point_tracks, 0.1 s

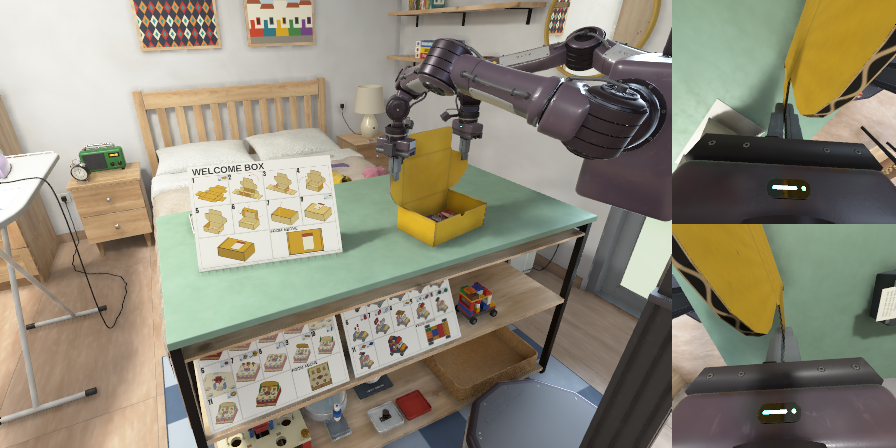R 449 -239 1351, 2 89 45, -33 -42 85, 2. L 181 -147 1188, 2 89 45, 77 27 -57, 2. Base. Camera 613, -2 -89 -45
0: (466.7, 120.8, 1.297)
1: (464.2, 156.1, 1.342)
2: (460.3, 154.4, 1.360)
10: (395.3, 137.0, 1.134)
11: (396.5, 176.2, 1.181)
12: (390.3, 174.8, 1.194)
base: (0.000, 0.000, 0.000)

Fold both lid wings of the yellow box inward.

0: (469.5, 121.7, 1.282)
1: (465.7, 157.4, 1.327)
2: (463.6, 155.7, 1.345)
10: (400.6, 137.6, 1.125)
11: (401.6, 176.6, 1.176)
12: (395.1, 175.9, 1.183)
